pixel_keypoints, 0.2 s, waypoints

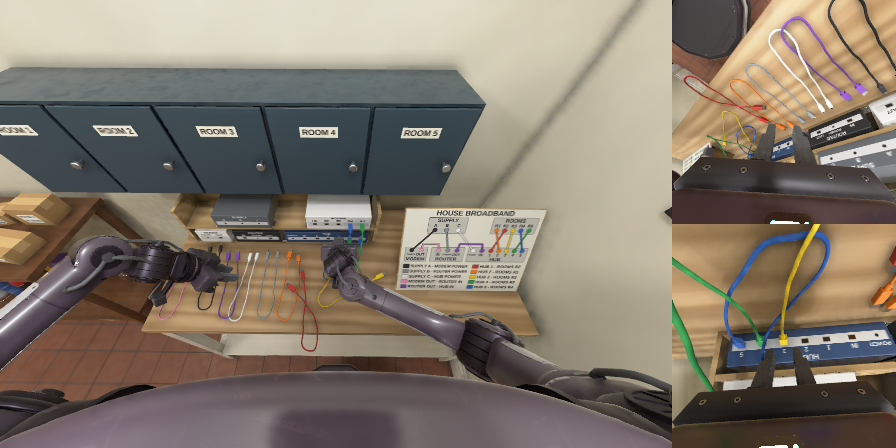R 10 75 804, 1 -15 99, -100 -1 1, 25. L -299 141 636, 33 30 89, -69 -57 45, 24. Base. Head 0 52. Camera 769, 0 -61 -79

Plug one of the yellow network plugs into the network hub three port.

R502541443510527451494527452 L378573509409569510418588504 B500500500
